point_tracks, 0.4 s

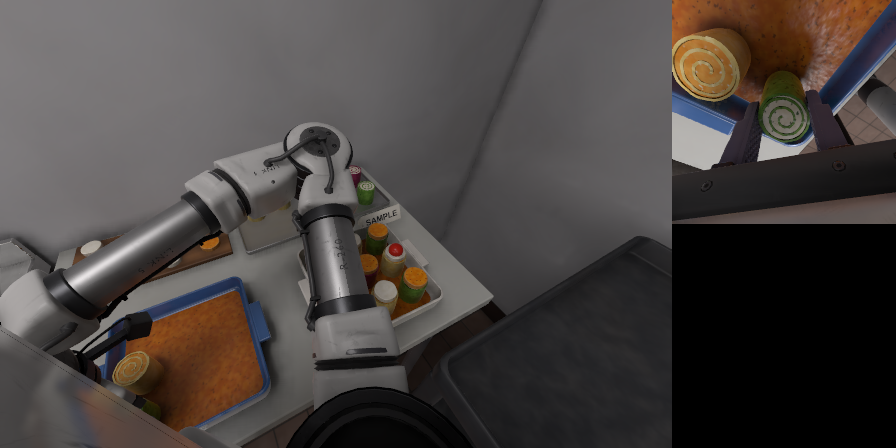R -286 268 367, 0 71 70, 95 22 -23, 41. Base. Head 22 45. Camera 508, 0 -71 -71
0: (66.7, 393.6, 0.283)
1: (111.8, 407.8, 0.374)
2: (145.8, 424.9, 0.360)
base: (0.000, 0.000, 0.000)
head: (0.384, 0.786)

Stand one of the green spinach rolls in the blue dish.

0: (70.0, 395.0, 0.286)
1: (107.1, 405.4, 0.380)
2: (154.8, 429.3, 0.360)
